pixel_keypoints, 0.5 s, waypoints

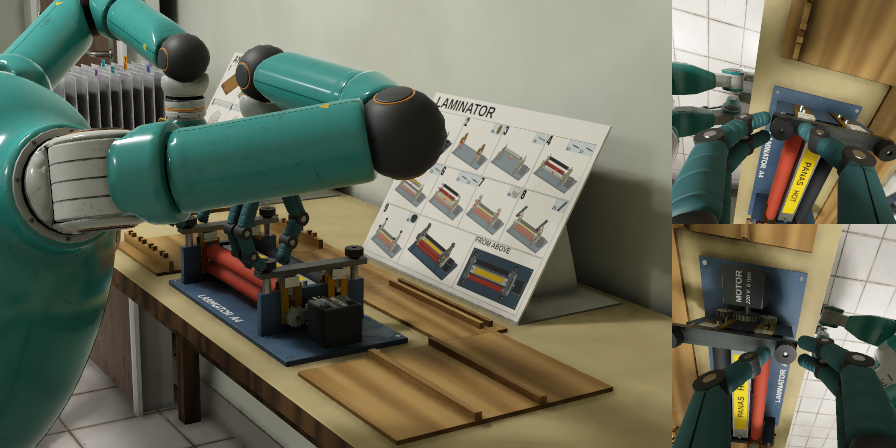R -87 40 1451, 0 97 25, -76 16 -63, 29, tips 0 -24 146, 12 23 146, -12 23 147. L -221 -14 1682, 0 97 24, 77 -16 62, 30, tips 0 24 146, 12 -22 146, -12 -23 146. Base. Camera 1308, 0 -97 -24

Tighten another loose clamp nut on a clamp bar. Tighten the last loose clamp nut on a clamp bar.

R430410501440539504422552499t500500500i500500500m500500500 L351368499362481501343490497t500500500i500500500m500501500 B500500500
